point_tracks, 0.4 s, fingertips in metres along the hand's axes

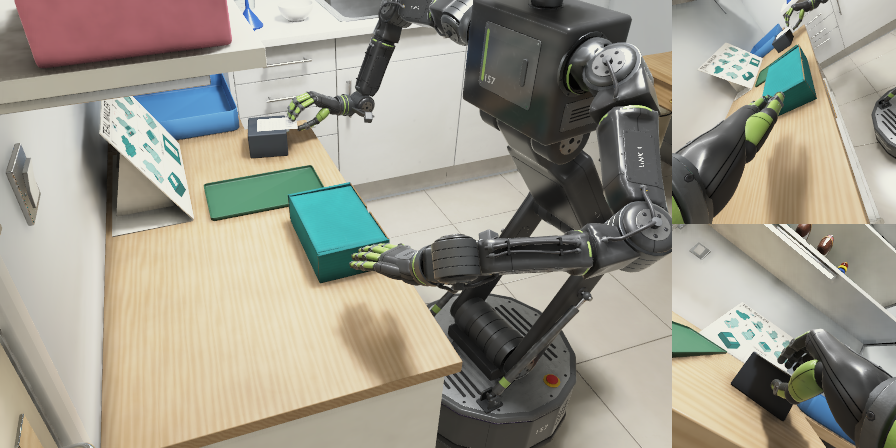R -112 -298 1640, -77 63 -2, -44 -57 -69, 26, tips 15 26 124, 21 67 125, 4 67 125, -12 67 122, -28 69 109. L 117 124 1028, -6 72 69, 57 60 -57, 29, tips 55 -104 74, 27 -143 97, 4 -153 102, -17 -145 97, -40 -123 85. Base. Camera 1589, -3 -81 -59
0: (328.3, 95.1, 1.642)
1: (300.3, 126.3, 1.656)
2: (292.6, 115.4, 1.624)
3 thumb: (0.015, 0.026, 0.124)
4 index: (0.021, 0.067, 0.125)
5 middle: (0.004, 0.067, 0.125)
6 ring: (-0.012, 0.067, 0.122)
7 little: (-0.028, 0.069, 0.109)
10: (408.9, 245.8, 0.945)
11: (407.6, 300.1, 1.014)
12: (390.5, 282.1, 1.042)
13 thumb: (0.055, -0.104, 0.074)
14 index: (0.027, -0.143, 0.097)
15 middle: (0.004, -0.153, 0.102)
16 ring: (-0.017, -0.145, 0.097)
17 little: (-0.040, -0.123, 0.085)
base: (0.000, 0.000, 0.000)

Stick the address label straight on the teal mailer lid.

0: (325.1, 96.2, 1.640)
1: (295.8, 125.9, 1.648)
2: (290.2, 117.9, 1.625)
3 thumb: (0.015, 0.031, 0.124)
4 index: (0.021, 0.058, 0.125)
5 middle: (0.004, 0.058, 0.125)
6 ring: (-0.012, 0.058, 0.122)
7 little: (-0.028, 0.059, 0.109)
10: (408.8, 245.8, 0.945)
11: (407.6, 300.2, 1.014)
12: (390.3, 282.0, 1.042)
17 little: (-0.040, -0.122, 0.086)
